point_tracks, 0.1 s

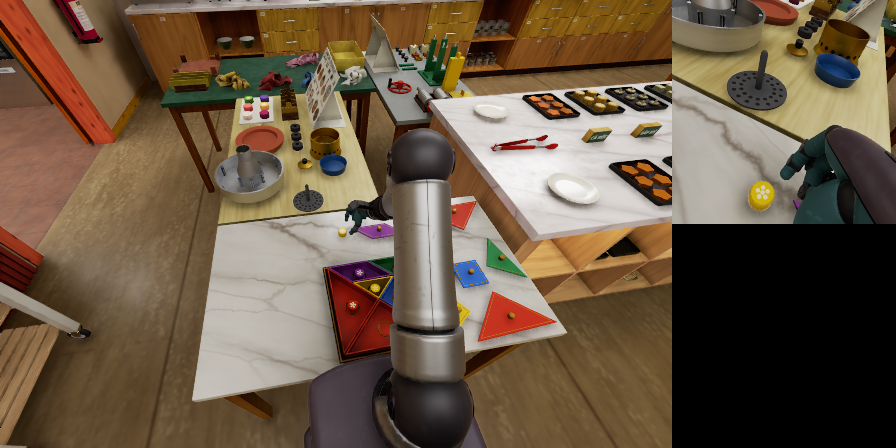R 47 3 977, -35 67 66, -24 -74 63, 30, tips 15 16 124, 15 77 125, 6 43 74, -10 41 66, -22 39 59. Base. Camera 825, 0 -65 -76
0: (362.3, 199.1, 0.899)
1: (350.3, 229.1, 0.962)
2: (346.5, 218.7, 0.993)
3: (0.015, 0.016, 0.124)
4: (0.015, 0.077, 0.125)
5: (0.006, 0.043, 0.074)
6: (-0.010, 0.041, 0.066)
7: (-0.022, 0.039, 0.059)
base: (0.000, 0.000, 0.000)

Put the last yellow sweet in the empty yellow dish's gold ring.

0: (358.3, 198.3, 0.916)
1: (345.0, 227.1, 0.979)
2: (342.4, 216.8, 1.010)
3: (0.015, 0.015, 0.124)
5: (0.006, 0.043, 0.075)
